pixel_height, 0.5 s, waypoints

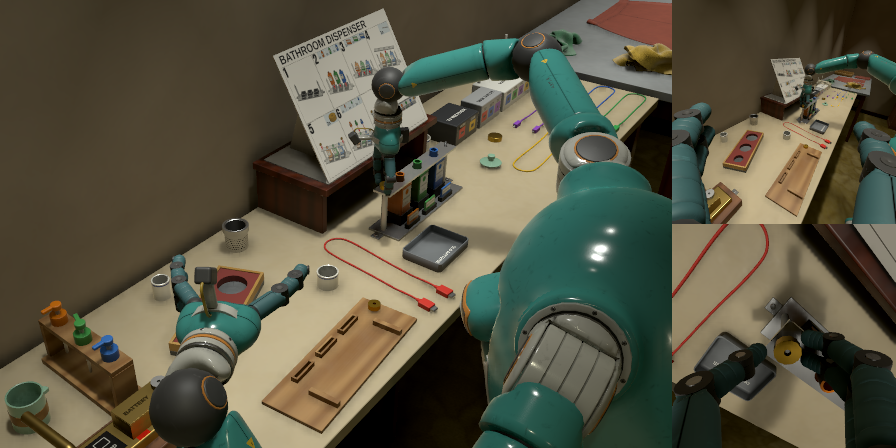R 113 839 1466, 1 100 1, -13 -1 99, 31, tips 0 -25 145, 12 24 146, -12 23 147. L -115 547 737, 9 7 99, 100 -5 -8, 126, tips 0 75 145, 12 -74 147, -12 -74 147. Base. Camera 969, 0 54 84, 100 0 0

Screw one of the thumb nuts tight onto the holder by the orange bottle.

R385182130499403499481t500511500i500489500m500495500 L238272422 B500500500
